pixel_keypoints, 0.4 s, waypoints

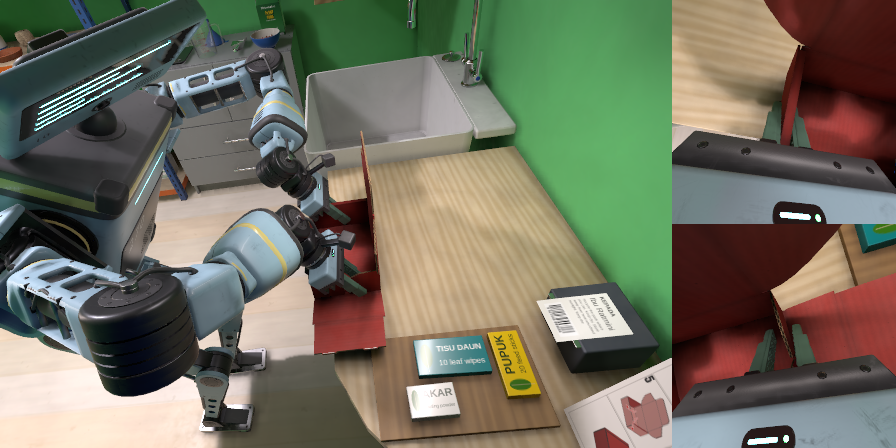R 47 122 773, 67 53 52, -2 71 -71, 24. L 20 -19 923, 70 49 51, 5 69 -73, 9. Base. Camera 1460, -14 -71 -69

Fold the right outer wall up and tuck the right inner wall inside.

R449525451494557459493587451 L471448502507491503507483497
